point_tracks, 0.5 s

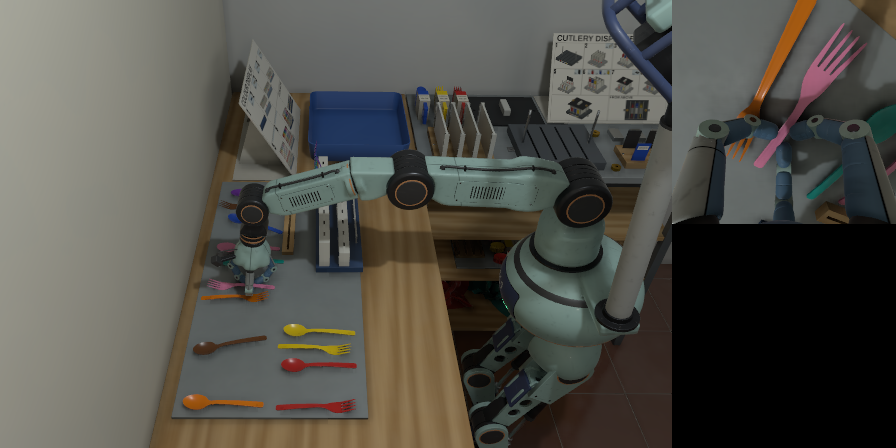R -211 154 1534, -11 79 61, -1 -61 79, 16, tips 0 -16 132, 13 8 131, -14 8 131. Base. Camera 1973, 2 -76 -65
0: (251.2, 248.4, 1.461)
1: (249.1, 290.4, 1.519)
2: (250.5, 280.4, 1.548)
3: (0.000, -0.016, 0.132)
4: (0.013, 0.008, 0.131)
5: (-0.014, 0.008, 0.131)
base: (0.000, 0.000, 0.000)

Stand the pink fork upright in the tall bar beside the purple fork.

0: (257.5, 243.2, 1.475)
1: (255.5, 282.8, 1.540)
2: (256.1, 277.4, 1.556)
3: (0.000, -0.012, 0.130)
4: (0.009, 0.005, 0.129)
5: (-0.009, 0.005, 0.130)
